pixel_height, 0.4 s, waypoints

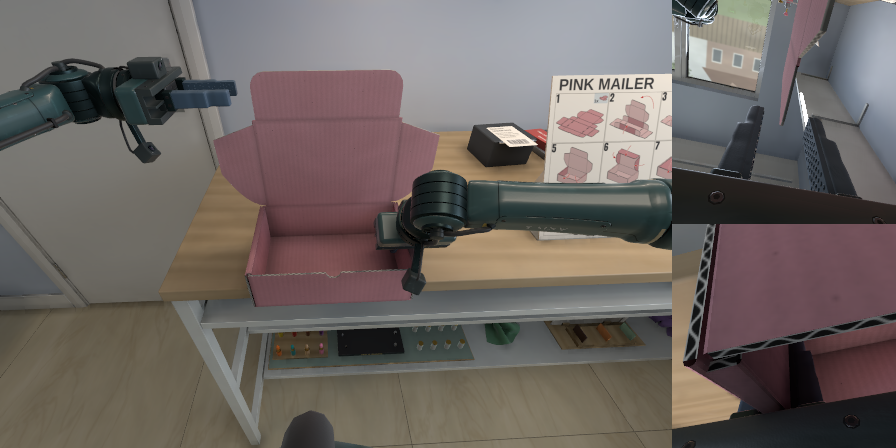R 114 393 406, -3 85 53, -100 0 -5, 9. L -159 144 462, 100 -1 4, -4 0 100, 34. Base. Head -4 40. Camera 422, 0 64 77, 100 0 0

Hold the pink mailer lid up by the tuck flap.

R398246027500500500491 L248091278497499500466 B500500500
